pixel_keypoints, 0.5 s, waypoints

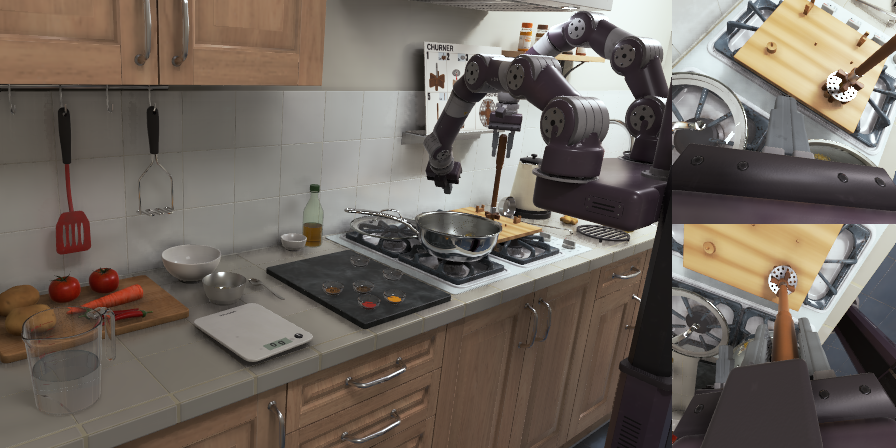R 511 -219 1871, -6 96 28, 96 14 -26, 32. L 345 -109 1858, 28 48 83, 90 17 -41, 0. Base. Camera 603, 6 -96 -29

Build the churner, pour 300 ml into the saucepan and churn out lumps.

R668335500658394487667392513 L605413500 B500500500
